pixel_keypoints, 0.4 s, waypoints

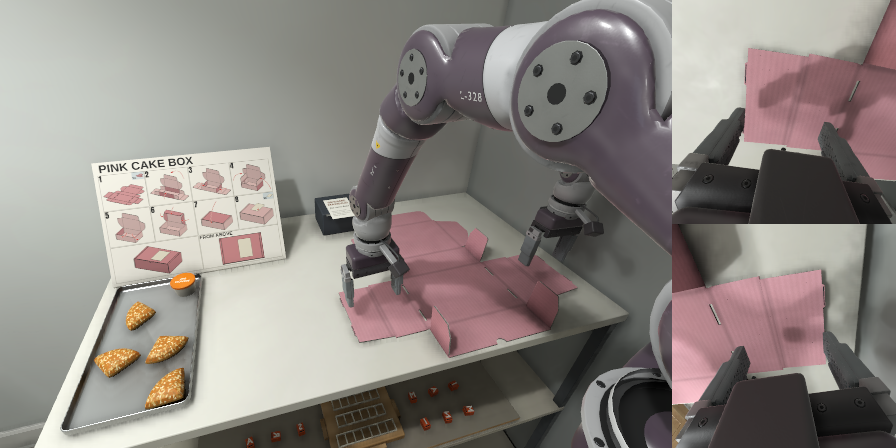R 499 78 806, -6 86 51, 96 -9 26, 94. L 78 145 706, 7 84 54, 96 -21 19, 94. Base. Camera 1418, -1 -85 -53

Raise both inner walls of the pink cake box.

R730490523690557520728549522 L521548508548603506498625507 B500500500
